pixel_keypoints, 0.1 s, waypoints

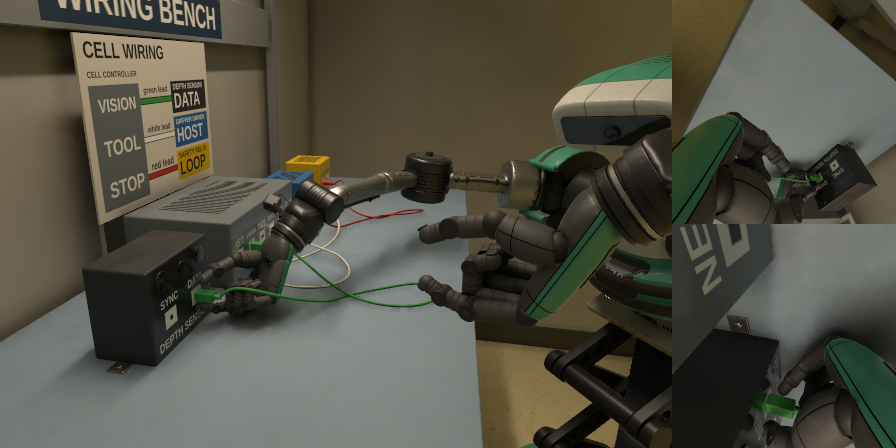R -187 100 736, -78 20 -60, 1 95 31, 15, tips 15 26 124, 15 69 126, 6 44 70, -10 40 64, -21 40 57. L 82 30 417, -86 -11 50, -5 -95 -30, 15, tips 15 -25 124, 15 -69 126, 7 -43 74, -10 -40 66, -22 -39 60. Base. Camera 370, 0 -95 -30

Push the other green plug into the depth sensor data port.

R463549521397551517400604526t500483500i500516499m500500504r500500501l500499503 L757591499596519499596586502t500500500i500499500m500500499r500500499l500500500 B501500500
